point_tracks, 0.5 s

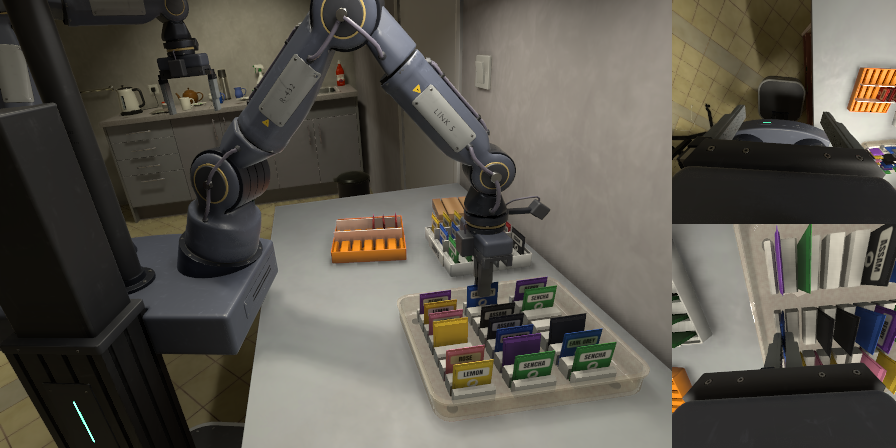R 263 114 730, 11 90 41, 8 41 -91, 5. L -354 -291 1013, 10 90 41, 99 -4 -17, 110. Base. Camera 500, -11 -90 -41
0: (484.1, 226.3, 0.680)
1: (478.5, 282.7, 0.741)
2: (484.1, 290.2, 0.719)
10: (180.8, 54.9, 0.963)
11: (217.8, 104.3, 1.002)
12: (169.5, 108.7, 1.024)
base: (0.000, 0.000, 0.000)

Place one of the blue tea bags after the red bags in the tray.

0: (484.5, 195.0, 0.659)
1: (478.5, 255.5, 0.720)
2: (484.4, 262.7, 0.697)
10: (180.8, 54.9, 0.963)
11: (217.8, 104.3, 1.002)
12: (169.5, 108.8, 1.024)
